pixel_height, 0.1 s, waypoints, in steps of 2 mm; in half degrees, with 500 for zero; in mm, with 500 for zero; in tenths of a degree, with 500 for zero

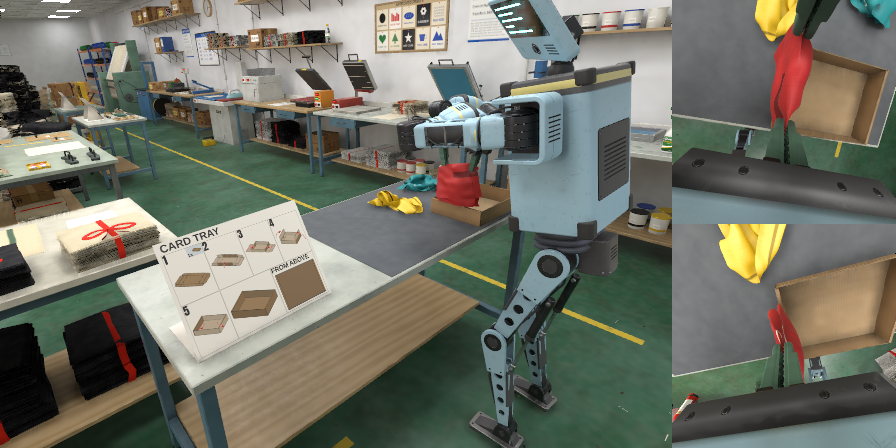R 418 441 1604, 11 99 -13, 76 0 64, 3. L 500 440 1506, -11 96 25, 78 -7 63, 3. Base. Camera 1474, -2 40 92, 100 5 0

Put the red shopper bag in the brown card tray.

R444162516500500500497 L472167517499500500497 B501488500
